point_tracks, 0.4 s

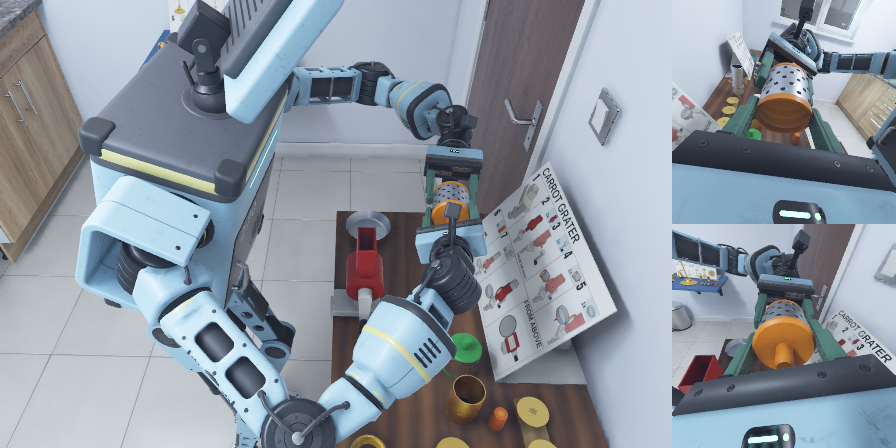R 213 -24 925, 18 -55 81, 93 -16 -32, 69. L 221 -48 960, -18 79 -59, -98 -12 14, 69. Base. Camera 1798, 0 -71 -70
0: (450.1, 248.6, 0.827)
1: (426.0, 214.2, 0.939)
2: (474.5, 205.9, 0.910)
10: (452.2, 154.1, 1.031)
11: (426.5, 195.5, 0.966)
12: (473.5, 200.5, 0.954)
base: (0.000, 0.000, 0.000)

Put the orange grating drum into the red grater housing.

0: (449.9, 248.7, 0.827)
1: (420.0, 215.4, 0.943)
2: (480.9, 205.0, 0.907)
10: (452.2, 154.3, 1.032)
11: (428.9, 195.8, 0.966)
12: (470.8, 200.4, 0.955)
